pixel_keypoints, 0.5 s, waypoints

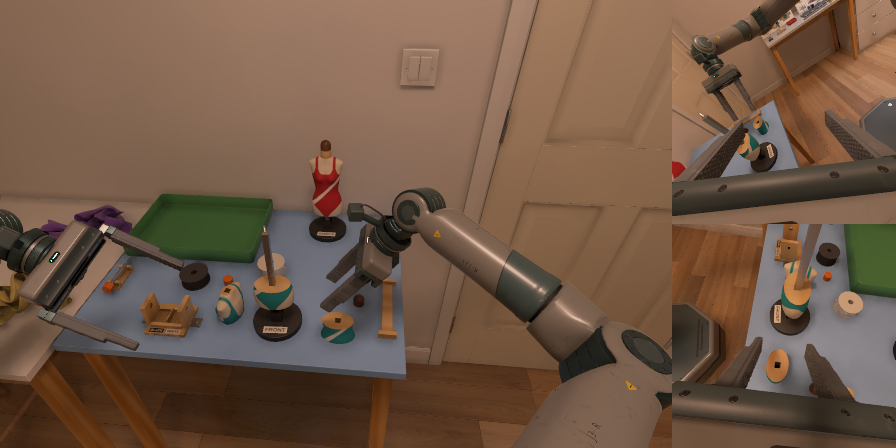R -10 133 795, -57 61 56, 13 -60 79, 68. L -290 124 629, 88 43 18, -29 81 -50, 128. Base. Camera 719, -1 -80 -60

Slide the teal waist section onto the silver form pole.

R544569513505641516510595509 L244568501 B500499500
